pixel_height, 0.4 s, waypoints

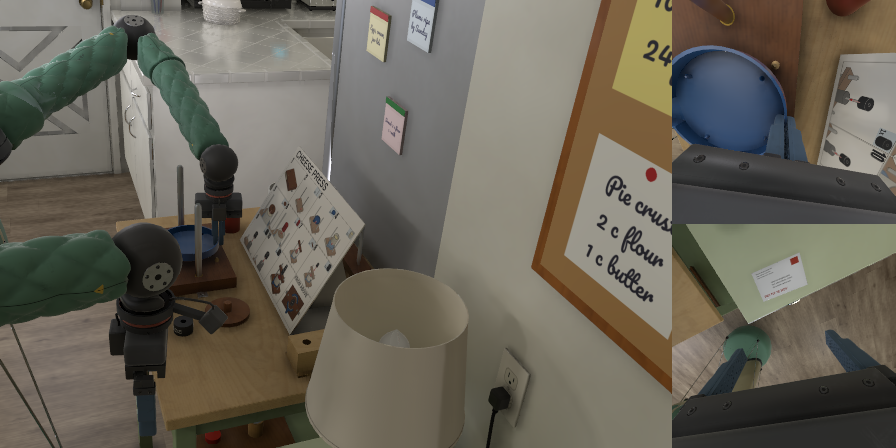R -188 665 705, 0 100 0, 17 0 -99, 110. L -214 901 1508, 0 100 0, 98 0 18, 3. Base. Camera 968, 4 48 87, 100 -9 0

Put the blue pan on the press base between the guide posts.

R149392303500500500500 L217239064501500500497 B500500500
